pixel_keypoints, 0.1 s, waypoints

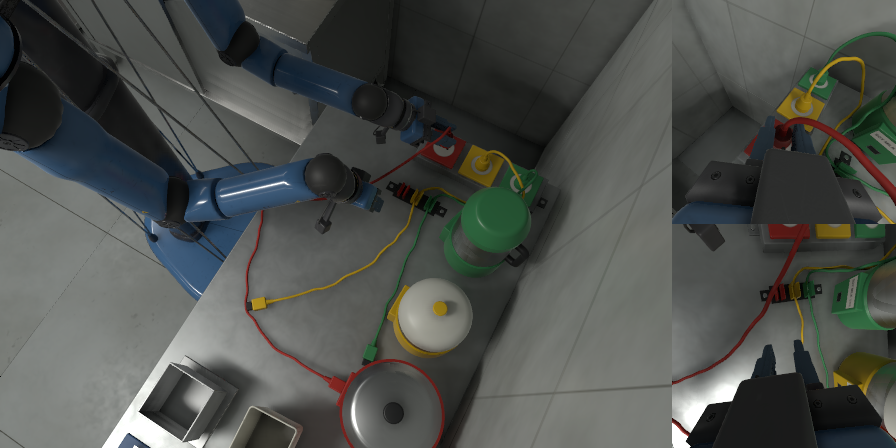R 75 -47 1123, 42 18 89, 82 34 -45, 28. L 260 -205 1196, 85 23 47, -8 95 -31, 27. Base. Camera 1174, -4 -33 -94

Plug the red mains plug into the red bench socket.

L570341502611377503611356500 B500500500
